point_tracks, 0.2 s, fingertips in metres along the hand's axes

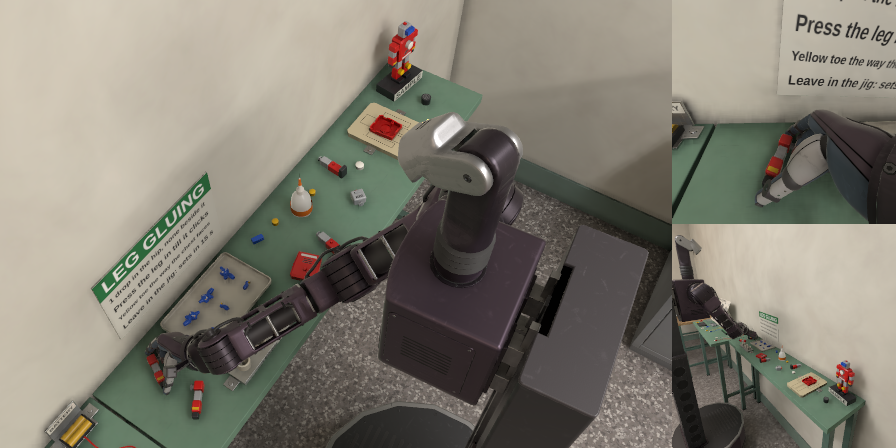R -340 277 1294, -47 72 51, -51 -70 50, 55, tips 13 -7 104, 12 85 105, 5 36 62, -8 34 56, -18 33 50. Base. Camera 1228, 0 -58 -81
0: (179.2, 328.3, 1.233)
1: (164.2, 384.5, 1.276)
2: (149.4, 353.0, 1.313)
3 thumb: (0.013, -0.007, 0.104)
4 index: (0.012, 0.085, 0.105)
5 middle: (0.005, 0.036, 0.062)
6 ring: (-0.008, 0.034, 0.056)
7 little: (-0.018, 0.033, 0.050)
base: (0.000, 0.000, 0.000)

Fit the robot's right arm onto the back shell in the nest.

0: (179.1, 328.2, 1.233)
1: (163.4, 382.7, 1.278)
2: (150.1, 354.4, 1.312)
3 thumb: (0.013, -0.002, 0.104)
4 index: (0.012, 0.080, 0.105)
